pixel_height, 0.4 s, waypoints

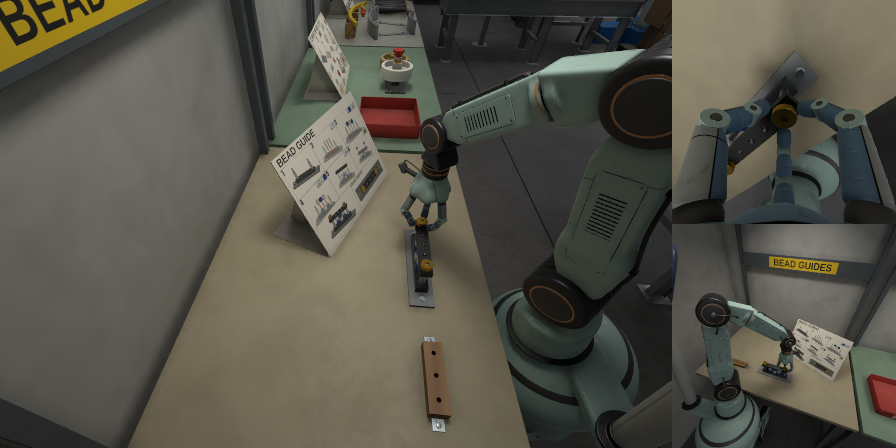R 218 602 606, 0 100 0, 99 0 14, 35, tips 0 -26 147, 22 13 146, -21 12 147. Base. Camera 703, -1 71 70, 100 1 0

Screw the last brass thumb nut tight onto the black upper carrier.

R422219101500397500501t500500500i500500500m500500500 B501499500
